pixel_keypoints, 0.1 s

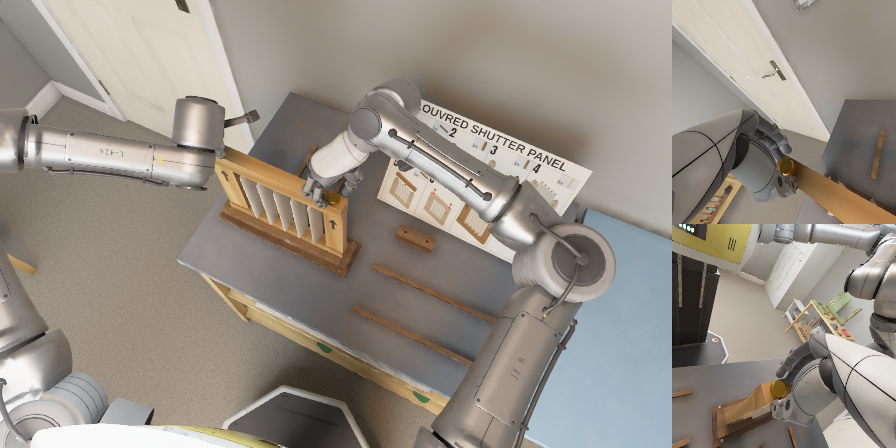R -3 -57 882, 2 41 91, -94 31 -12, 33, tips 15 26 134, 26 76 136, 6 76 135, -11 44 71. L -251 -166 939, 2 41 91, 49 79 -37, 34, tips 15 -26 134, 26 -75 135, 7 -75 135, -11 -44 71. Base. Camera 1100, -2 -42 -91

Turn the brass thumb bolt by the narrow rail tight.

R496407501508451500486462501t501504500i500495500m500496500r500500500 L362324501384392502376367499t501498500i500502500m500503500r500500500 B500500500
